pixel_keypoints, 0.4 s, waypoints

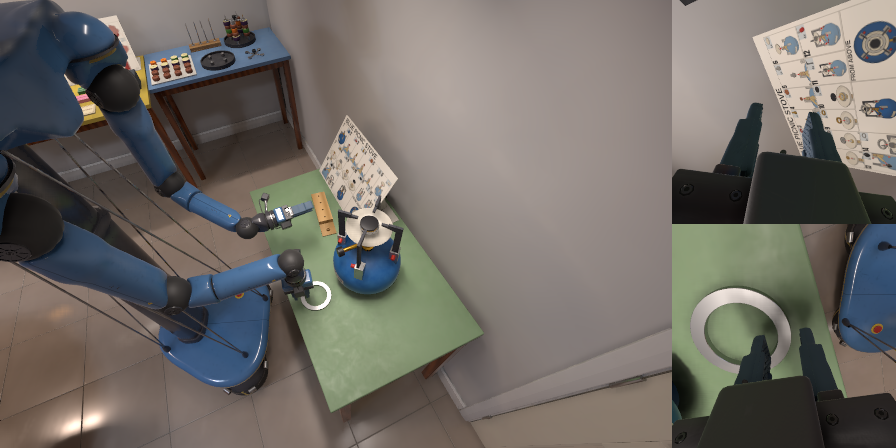R -120 243 1070, 4 59 81, -97 21 -10, 30. L -97 -61 1097, 92 -34 20, -16 15 98, 41. Base. Camera 1046, -4 -59 -80

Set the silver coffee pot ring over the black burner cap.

R462586527473605525460610525 L440490500 B500500500
